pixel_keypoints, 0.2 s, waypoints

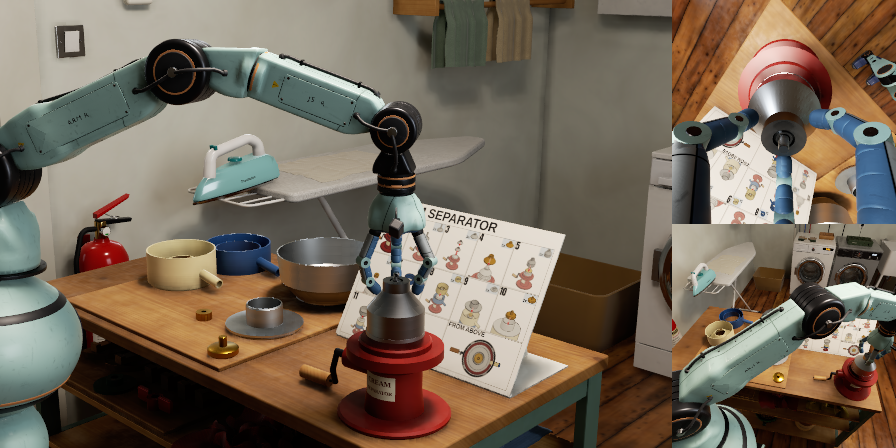R 97 93 1533, 2 96 27, -83 -14 54, 57, tips 0 -37 147, 31 19 146, -32 18 147. Base. Camera 721, 0 -97 -26

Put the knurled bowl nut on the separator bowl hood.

R559477500581591499537578501t500499500i501500501m499500500
